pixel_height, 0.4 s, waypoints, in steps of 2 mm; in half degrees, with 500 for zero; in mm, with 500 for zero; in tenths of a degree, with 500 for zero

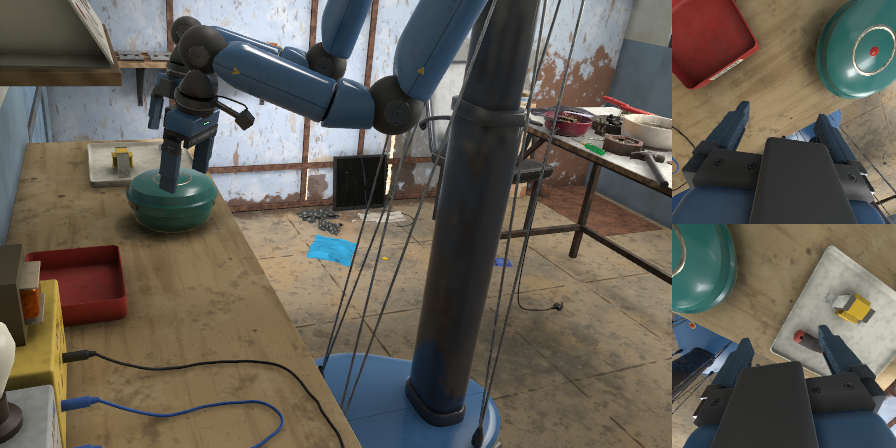R -357 413 1375, -16 97 -18, -88 -6 48, 94. L -236 377 994, -17 98 9, 32 -3 95, 94. Base. Camera 1350, 3 41 91, 100 -8 0

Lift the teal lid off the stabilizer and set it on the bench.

R164141464488435520500 L180181470503564519500
